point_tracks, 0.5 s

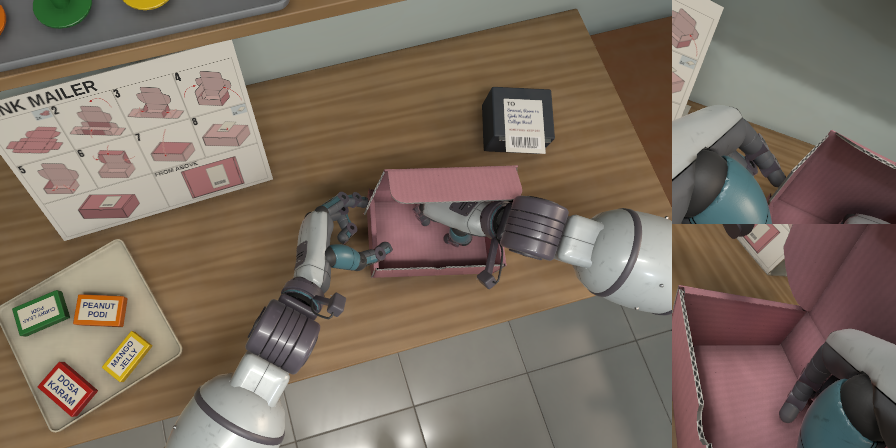R 195 8 1027, -1 27 96, -75 -64 17, 21, tips 19 28 152, 23 84 154, 9 54 91. L 56 1 891, 77 -21 61, 43 87 -24, 44, tips 22 -12 153, 23 -99 155, 8 -54 93. Camera 1007, 2 -28 -96
0: (449.0, 208.5, 0.912)
1: (443.8, 233.9, 1.024)
2: (427.4, 220.4, 1.031)
3: (0.019, 0.028, 0.152)
4: (0.023, 0.084, 0.154)
5: (0.009, 0.054, 0.091)
10: (311.9, 240.1, 0.818)
11: (376.9, 240.6, 0.883)
12: (360.1, 207.3, 0.898)
13: (0.022, -0.012, 0.153)
14: (0.023, -0.099, 0.155)
15: (0.008, -0.054, 0.093)

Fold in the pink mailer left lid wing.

0: (447.0, 210.6, 0.924)
1: (442.5, 235.8, 1.035)
2: (426.5, 222.7, 1.043)
3: (0.021, 0.030, 0.153)
4: (0.022, 0.086, 0.155)
5: (0.009, 0.054, 0.089)
10: (281.0, 253.7, 0.816)
11: (346.6, 257.3, 0.885)
12: (331.1, 222.9, 0.901)
14: (0.022, -0.102, 0.155)
15: (0.009, -0.054, 0.093)
